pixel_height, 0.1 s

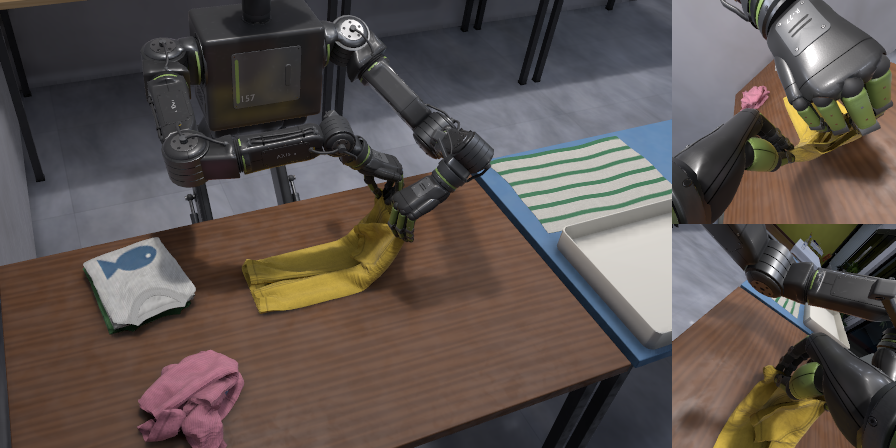R 159 985 1177, 8 100 3, 95 -9 29, 0, tips 16 42 123, 21 57 125, 5 57 125, -13 52 122, -28 54 110. L 198 984 1063, -8 100 -3, 93 8 36, 0, tips 15 -37 126, 21 -52 126, 4 -52 126, -12 -47 122, -28 -49 110. Base. Camera 1138, 4 68 74, 100 -6 0

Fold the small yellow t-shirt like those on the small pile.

R372188170501500497501t500506498i500495498m499498499r500500500l500500500 L393224172500500499500t501481494i499511496m500505498r500500500l500500500 B500500500
